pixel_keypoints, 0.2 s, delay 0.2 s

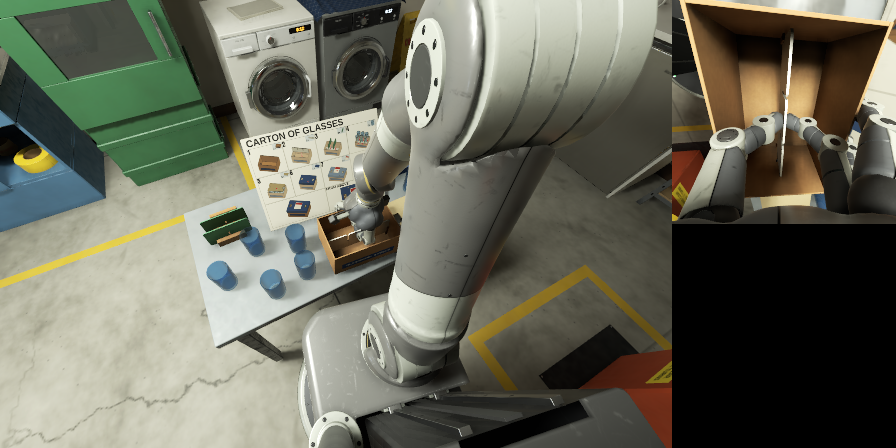R 70 21 807, -4 47 88, -38 -82 42, 0, tips 0 -12 175, 30 95 176, 0 9 177, -30 95 176. Base. Camera 772, 0 -54 -84

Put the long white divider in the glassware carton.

R527478504524516500520504505t500501500i500500500m500496498r500500500
